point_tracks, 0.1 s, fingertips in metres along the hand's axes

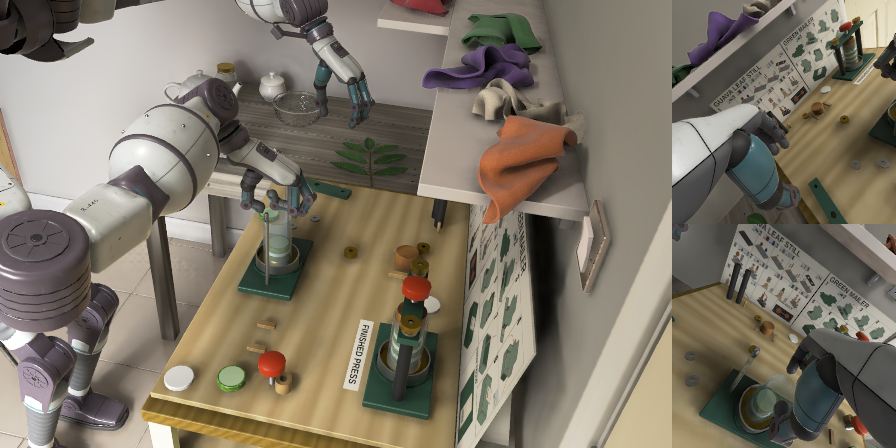R -116 -18 1198, -4 81 58, 98 15 -15, 30, tips 24 23 135, 24 93 137, 8 54 91. L 8 -252 1394, -4 81 58, -85 -33 42, 63, tips 21 -16 153, 34 -100 155, 9 -99 155. Base. Camera 841, 6 -81 -58
0: (274.9, 160.3, 1.129)
1: (263.8, 211.7, 1.202)
2: (288.5, 215.5, 1.194)
3 thumb: (0.024, 0.023, 0.135)
4 index: (0.024, 0.093, 0.137)
5 middle: (0.008, 0.054, 0.091)
10: (340.6, 62.3, 1.325)
11: (323.3, 108.4, 1.412)
12: (353.9, 117.7, 1.377)
13 thumb: (0.021, -0.016, 0.153)
14 index: (0.034, -0.100, 0.155)
15 middle: (0.009, -0.099, 0.155)
base: (0.000, 0.000, 0.000)

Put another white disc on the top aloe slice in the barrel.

0: (281.6, 156.9, 1.121)
1: (270.2, 208.7, 1.194)
2: (294.9, 212.9, 1.186)
3 thumb: (0.023, 0.023, 0.135)
5 middle: (0.008, 0.054, 0.092)
10: (340.6, 62.2, 1.325)
11: (323.3, 108.3, 1.412)
12: (354.0, 117.7, 1.377)
13 thumb: (0.021, -0.017, 0.153)
14 index: (0.033, -0.100, 0.155)
